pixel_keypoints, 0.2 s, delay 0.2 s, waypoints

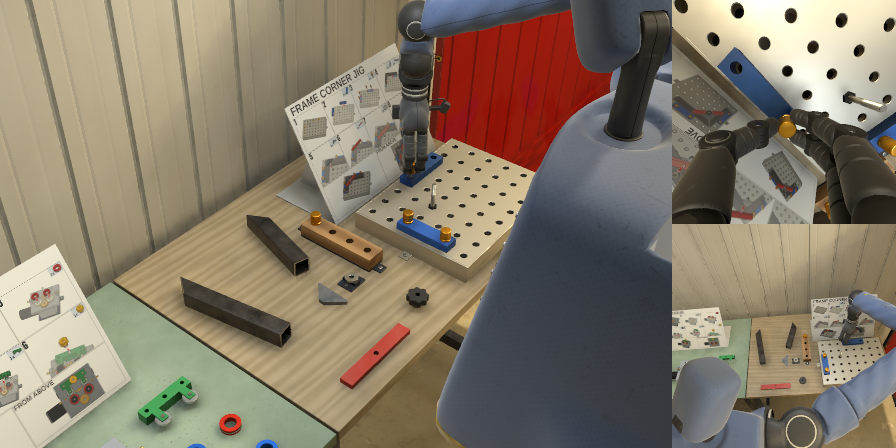R 180 -149 2002, 1 81 59, 9 59 -80, 12, tips 0 -17 176, 15 17 178, -15 18 178. Base. Camera 1238, 0 -78 -63

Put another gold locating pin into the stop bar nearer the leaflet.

R576346503572408501573414506t500510496i500492497m500490497 B500500500
